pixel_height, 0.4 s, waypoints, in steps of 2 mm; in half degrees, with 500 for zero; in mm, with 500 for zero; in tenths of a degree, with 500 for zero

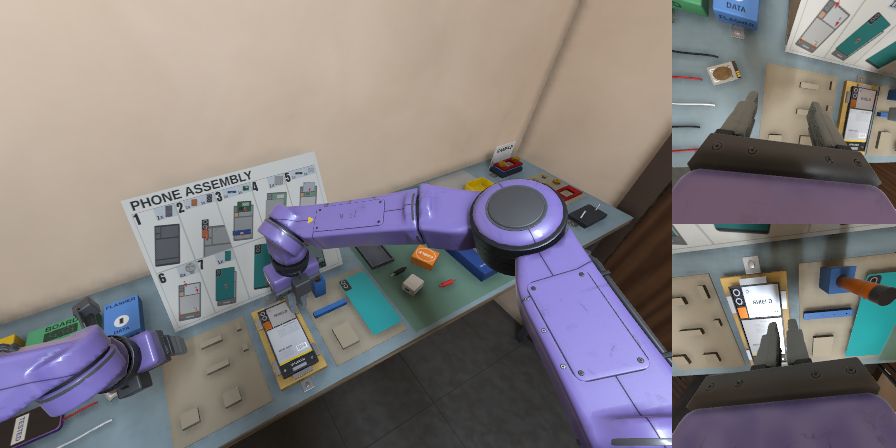R -83 574 396, 0 100 1, 83 0 55, 14. L -309 541 261, -8 87 48, 89 -15 43, 70. Base. Camera 1450, 0 66 75, 100 0 0

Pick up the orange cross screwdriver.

R307270469500426499511 L156356455500500500500 B500500500
